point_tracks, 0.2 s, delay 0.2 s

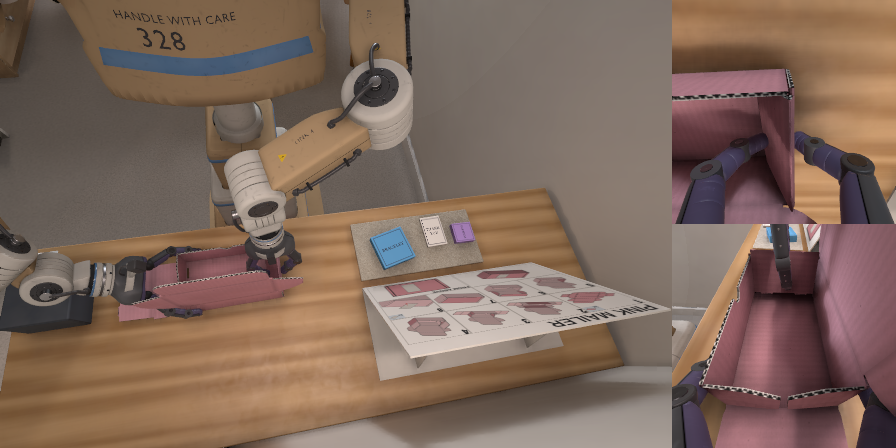R -296 120 704, 75 13 65, 16 91 -37, 112, tips 0 -64 146, 0 65 147. L -128 100 726, -4 54 84, 98 -14 13, 20, tips 0 15 145, 0 -22 146. Base. Camera 754, 7 -38 -92
0: (128.0, 279.1, 0.626)
1: (193.6, 250.4, 0.728)
2: (194.1, 312.2, 0.679)
3: (0.000, -0.064, 0.146)
4: (0.000, 0.065, 0.147)
10: (268.7, 242.1, 0.625)
11: (285.2, 267.8, 0.729)
12: (266.5, 270.8, 0.724)
13: (0.000, 0.015, 0.145)
14: (0.000, -0.022, 0.146)
base: (0.000, 0.000, 0.000)

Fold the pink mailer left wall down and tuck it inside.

0: (127.9, 279.0, 0.626)
1: (193.5, 253.8, 0.725)
2: (194.0, 308.2, 0.682)
3: (0.000, -0.056, 0.148)
4: (0.000, 0.054, 0.149)
10: (269.3, 242.4, 0.626)
11: (282.0, 268.5, 0.728)
12: (270.8, 270.3, 0.725)
13: (0.000, 0.010, 0.144)
14: (0.000, -0.014, 0.144)
